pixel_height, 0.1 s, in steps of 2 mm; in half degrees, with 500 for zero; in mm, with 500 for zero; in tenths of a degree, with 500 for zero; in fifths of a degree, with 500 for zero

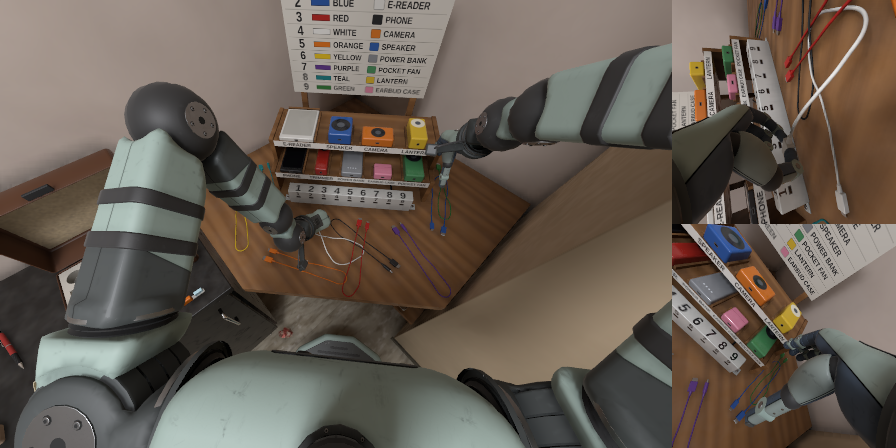R 233 384 386, 0 100 0, 10 0 100, 81, tips 13 -10 103, 18 89 104, 3 90 105, -11 90 102. L -66 613 373, -29 83 49, -87 -1 -50, 5, tips 15 -27 90, 16 -52 92, 5 -38 53, -9 -36 48. Base. Head 5 58. Camera 1478, 0 85 52, 100 0 0

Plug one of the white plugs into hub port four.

R438166547500500500500 L322220434499524499495t501488494i502511494m500500500r500499499
